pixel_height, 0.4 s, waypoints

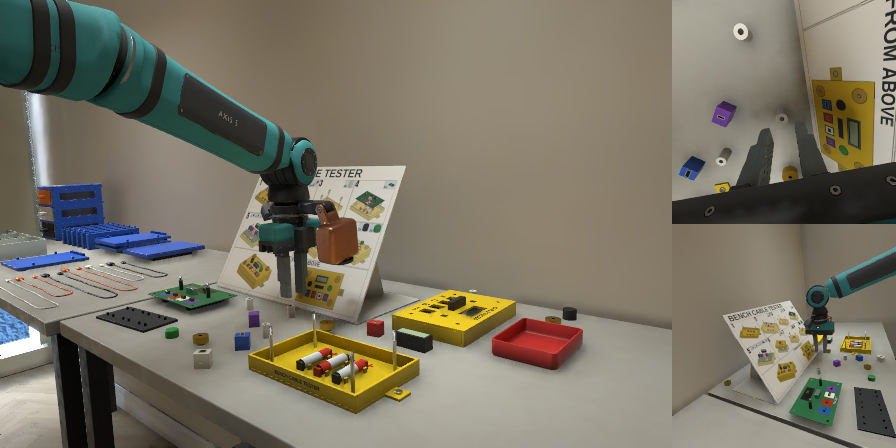R -82 227 861, 0 100 0, 67 0 74, 25. Camera 281, 0 13 99, 100 3 0

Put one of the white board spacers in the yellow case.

R290303024500500500500
